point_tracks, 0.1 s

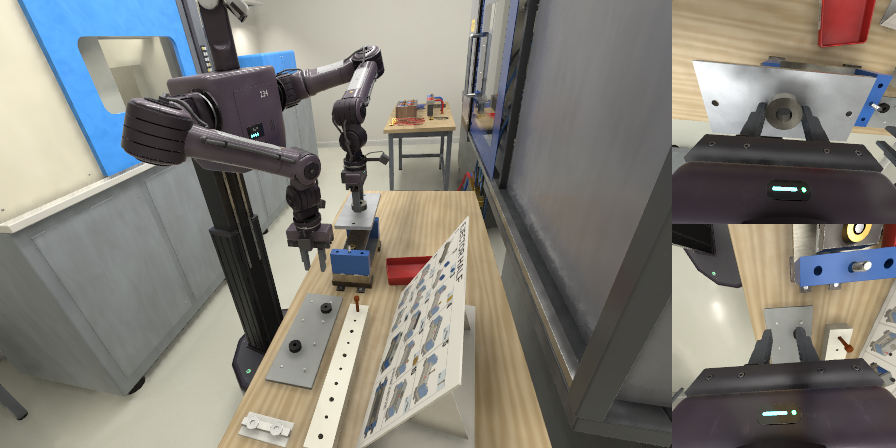R -56 112 847, 10 87 48, 97 3 -26, 34. L 73 -63 1004, 11 87 48, -24 50 -84, 50. Base. Camera 624, -10 -87 -49
0: (307.7, 226.2, 0.789)
1: (304.9, 264.1, 0.854)
2: (323.7, 265.4, 0.840)
10: (354.8, 167.4, 0.946)
11: (355.8, 208.2, 0.975)
12: (359.7, 198.6, 1.033)
base: (0.000, 0.000, 0.000)

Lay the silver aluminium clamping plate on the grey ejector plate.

0: (307.6, 226.4, 0.789)
1: (304.7, 264.3, 0.854)
2: (323.6, 265.5, 0.840)
10: (353.2, 170.9, 0.920)
11: (354.3, 212.1, 0.952)
12: (357.8, 203.4, 1.002)
